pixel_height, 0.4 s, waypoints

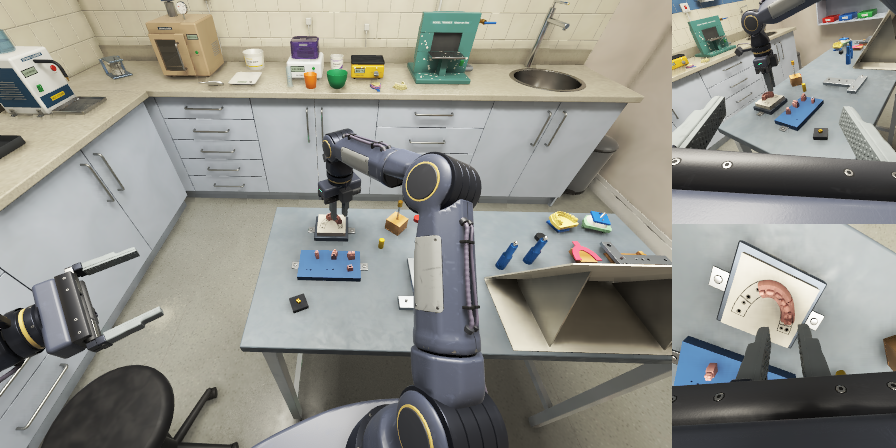R 10 566 613, 0 100 0, 88 0 47, 26. L -321 396 260, 79 7 61, 57 29 -77, 110. Base. Camera 644, 0 70 71, 100 0 0

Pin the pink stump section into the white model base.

R350255073500517500500 L140282248500500500500 B500500500
